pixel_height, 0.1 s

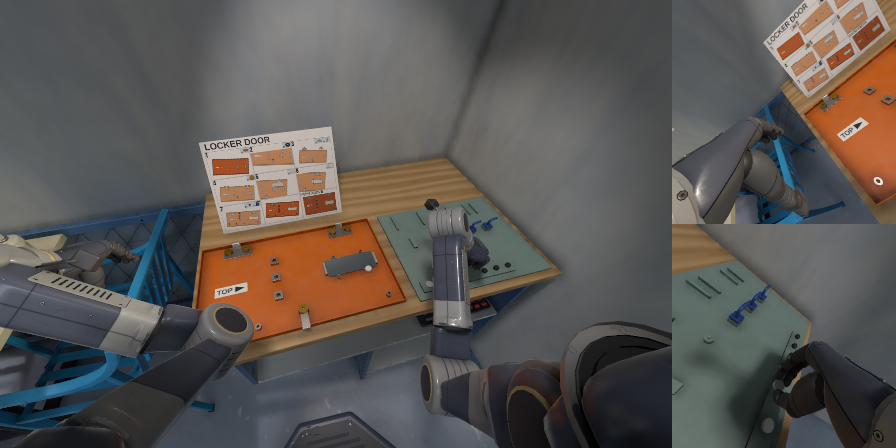R 343 601 411, 0 100 0, 97 0 25, 10, tips 15 33 124, 24 60 125, 6 57 124, -10 42 56, -22 42 51. L -424 444 260, 0 100 0, 19 0 -98, 96, tips 15 12 123, 21 -106 124, 4 -106 125, -13 -107 122, -28 -104 102. Base. Camera 667, 0 73 68, 100 0 0

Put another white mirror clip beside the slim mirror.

R436254079500500500490t502510497i499493498m500496498r500501500l501499500 L119281223500500500500 B500500500
